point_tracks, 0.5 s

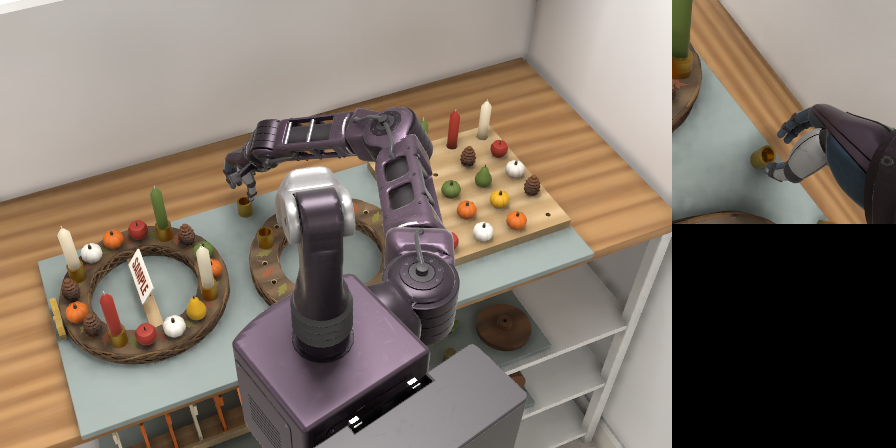R -178 -67 1646, 1 70 72, -62 -56 55, 36, tips 13 15 104, 20 63 105, 6 63 105, -8 34 56, -18 33 50. Base. Camera 2074, -1 -69 -72
0: (236.3, 139.9, 1.560)
1: (250.3, 195.9, 1.631)
2: (233.8, 180.2, 1.661)
3: (0.013, 0.015, 0.104)
4: (0.020, 0.063, 0.105)
5: (0.006, 0.063, 0.105)
6: (-0.008, 0.034, 0.056)
7: (-0.018, 0.033, 0.050)
base: (0.000, 0.000, 0.000)

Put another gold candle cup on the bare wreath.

0: (237.0, 144.9, 1.568)
1: (251.0, 200.3, 1.639)
2: (234.5, 184.5, 1.670)
4: (0.020, 0.064, 0.106)
5: (0.006, 0.064, 0.105)
6: (-0.008, 0.033, 0.056)
7: (-0.018, 0.033, 0.049)
